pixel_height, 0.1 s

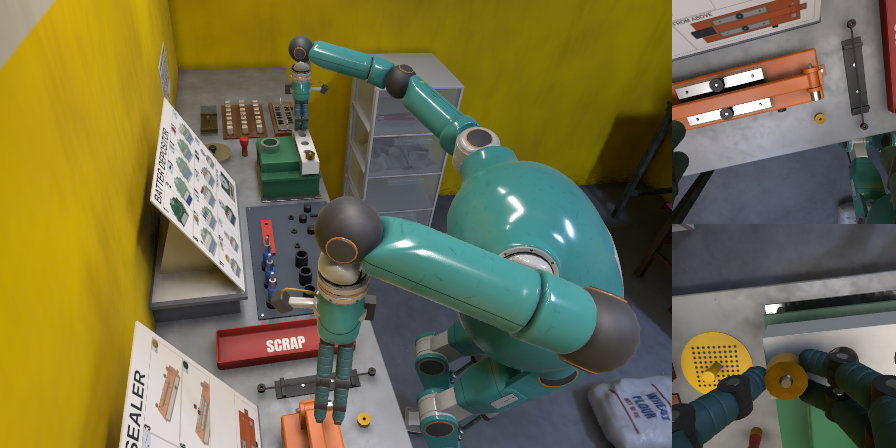R -66 722 1380, 0 100 1, 15 1 -99, 18, tips 0 -18 145, 12 18 146, -12 16 146. L 35 561 392, 0 100 0, 8 0 100, 126, tips 0 75 145, 12 -74 147, -12 -74 147. Base. Camera 862, 4 63 78, 100 -7 0

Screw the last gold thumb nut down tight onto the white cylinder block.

R299123140500559500486t500512496i500491497m500491497 L333361301 B500500500
